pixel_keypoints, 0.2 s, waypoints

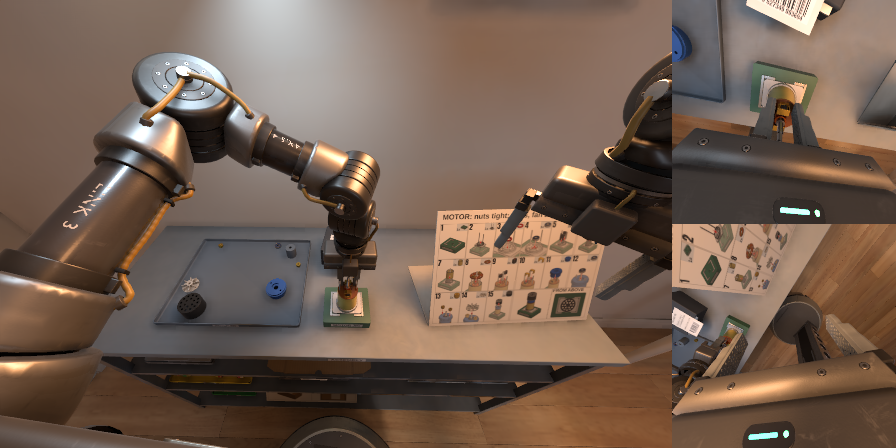R 299 53 313, 0 74 68, 70 48 -53, 110. L 30 138 551, 0 74 68, 100 2 -2, 24. Base. Camera 590, 0 -74 -67

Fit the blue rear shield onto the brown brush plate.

R784448502 L511498402519557418500556418 B500500500
